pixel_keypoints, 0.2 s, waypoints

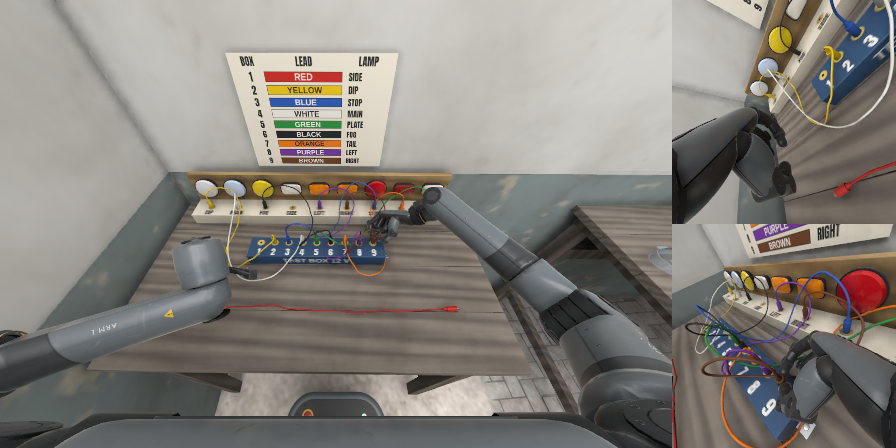R 119 46 712, -58 80 16, -49 -50 71, 0, tips 15 33 109, 25 56 110, 6 45 63, -14 43 56. L -324 115 557, -47 67 58, 25 73 -64, 11, tips 17 -27 107, 26 -65 109, 6 -44 75, -13 -40 66. Base. Head 0 49. Camera 630, 0 -66 -75

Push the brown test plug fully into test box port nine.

R560475505537523509536519500t507524484i498479484m500500500r500500500 L382552531366601510365580512t500501501i500500500m500500500r500500499 B500500500 E501500
